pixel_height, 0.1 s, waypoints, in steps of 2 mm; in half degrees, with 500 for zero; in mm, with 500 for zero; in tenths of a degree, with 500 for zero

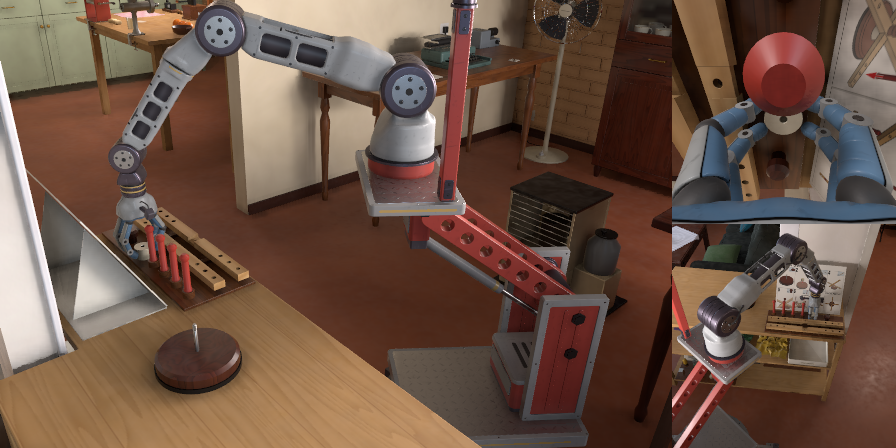R -487 772 1399, 0 100 0, -75 1 -66, 41, tips 18 -28 147, 18 29 147, -18 29 147, -18 -29 147. Base. Camera 1548, 0 45 89, 100 -1 0

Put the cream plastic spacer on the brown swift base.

R141246388500499500487t500508500i500494500m500494500r500506500 B500500500
